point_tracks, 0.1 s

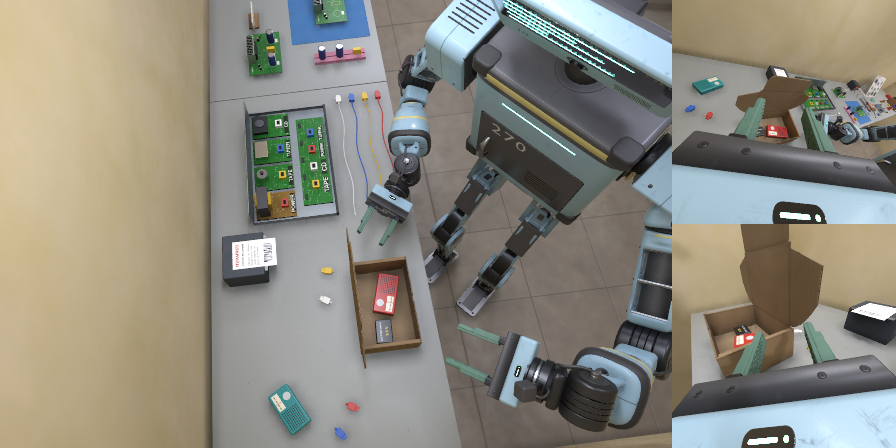R 91 27 1204, -48 82 -30, -87 -50 3, 53. L 218 215 836, -80 -26 54, 35 -93 8, 52. Base. Camera 1222, -4 -41 -91
0: (391.9, 195.7, 1.241)
1: (383.4, 240.8, 1.203)
2: (358.3, 226.5, 1.205)
10: (527.7, 373.9, 0.772)
11: (465.1, 325.3, 0.839)
12: (451.6, 364.1, 0.834)
base: (0.000, 0.000, 0.000)

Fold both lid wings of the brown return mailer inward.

0: (393.3, 195.5, 1.221)
1: (382.2, 241.6, 1.191)
2: (357.3, 226.3, 1.196)
10: (506.0, 386.4, 0.803)
11: (450.0, 338.0, 0.878)
12: (435.4, 373.4, 0.870)
